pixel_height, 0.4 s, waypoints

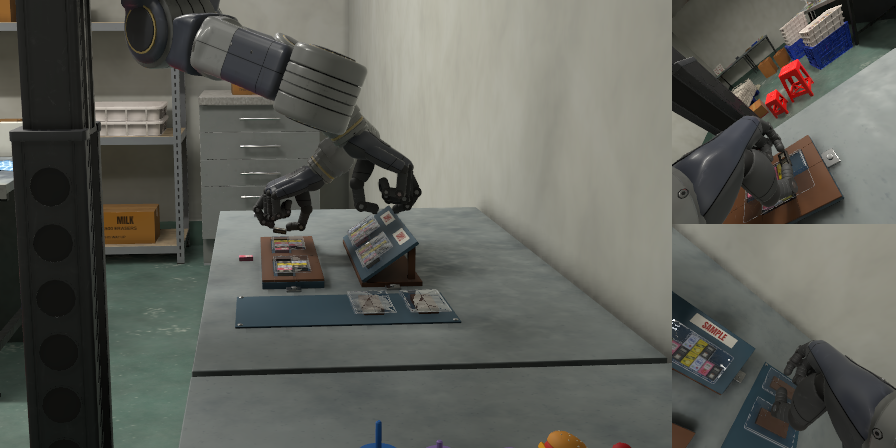R 76 279 1493, 0 100 0, 100 0 8, 10, tips 17 29 107, 18 65 108, 6 43 74, -10 40 66, -22 39 59. L -108 371 1831, -16 98 6, 98 16 8, 11, tips 18 -28 107, 18 -64 108, 6 -44 64, -10 -42 58, -22 -41 52. Base. Camera 407, 0 19 98, 100 0 0

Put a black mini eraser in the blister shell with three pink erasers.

R385215128500500500499t500500499m500500500r500500500l500500500 L278236024500501500489t499497498i501505498m500500500r500500500l501501501
